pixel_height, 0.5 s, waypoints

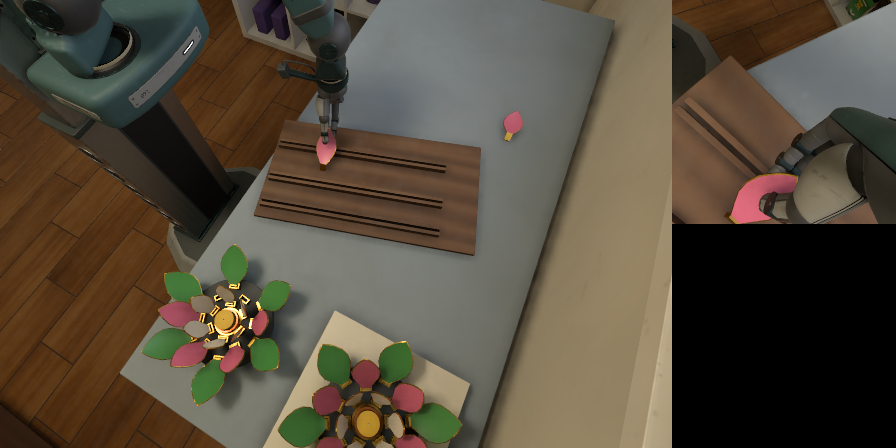R -50 642 491, -11 80 -59, 15 60 78, 11, tips 15 34 125, 21 60 126, 4 60 125. Base. Camera 710, -4 92 39, 100 4 0

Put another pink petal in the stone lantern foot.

R326134064500500500489t500507500i500491500m500492500
